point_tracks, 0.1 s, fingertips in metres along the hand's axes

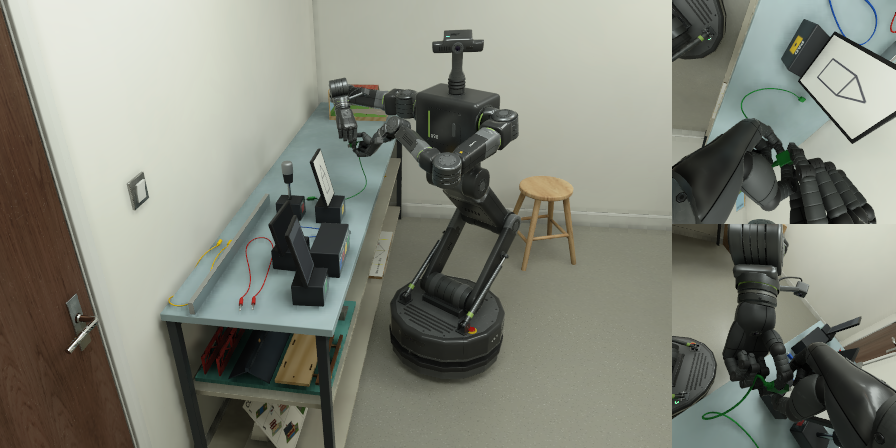R 63 -314 2272, 8 85 52, 21 50 -84, 11, tips 15 29 124, 15 65 125, 6 44 72, -10 41 63, -22 40 57. L 64 -321 2288, -84 -29 47, -4 -82 -57, 5, tips 19 -32 107, 18 -60 108, 6 -44 64, -10 -43 57, -22 -42 51. Base. Camera 1078, -5 -88 -47
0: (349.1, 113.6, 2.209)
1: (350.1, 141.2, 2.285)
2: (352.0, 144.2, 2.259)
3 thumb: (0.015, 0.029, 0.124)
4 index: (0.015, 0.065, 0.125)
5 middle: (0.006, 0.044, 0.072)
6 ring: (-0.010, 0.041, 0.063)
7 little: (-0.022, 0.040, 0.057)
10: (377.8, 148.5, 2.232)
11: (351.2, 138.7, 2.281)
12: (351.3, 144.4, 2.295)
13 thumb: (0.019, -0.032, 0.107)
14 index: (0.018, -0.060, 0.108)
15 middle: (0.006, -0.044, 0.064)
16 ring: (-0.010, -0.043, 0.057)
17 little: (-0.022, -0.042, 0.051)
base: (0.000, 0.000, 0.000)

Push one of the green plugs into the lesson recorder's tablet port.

0: (349.2, 110.6, 2.203)
1: (350.0, 138.0, 2.282)
2: (352.3, 141.7, 2.250)
3 thumb: (0.015, 0.023, 0.124)
4 index: (0.015, 0.070, 0.125)
5 middle: (0.006, 0.044, 0.073)
6 ring: (-0.010, 0.041, 0.065)
7 little: (-0.022, 0.040, 0.059)
10: (377.8, 148.4, 2.232)
11: (351.2, 139.3, 2.282)
12: (351.3, 143.9, 2.294)
13 thumb: (0.020, -0.056, 0.091)
14 index: (0.023, -0.036, 0.091)
15 middle: (0.006, -0.044, 0.063)
16 ring: (-0.010, -0.043, 0.056)
17 little: (-0.021, -0.042, 0.051)
